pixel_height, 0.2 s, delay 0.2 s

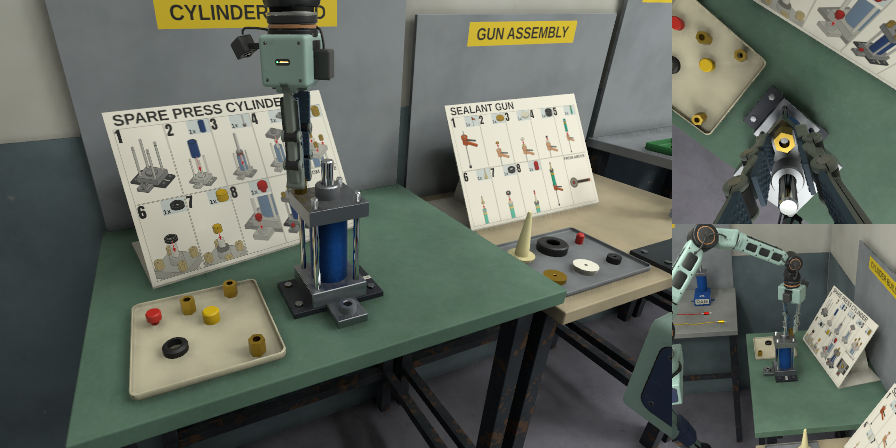R -56 198 590, 0 100 -1, 20 1 98, 25. Base. Camera 400, 0 44 90, 100 1 0

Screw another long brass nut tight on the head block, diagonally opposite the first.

R297156223500500500500 B500500500
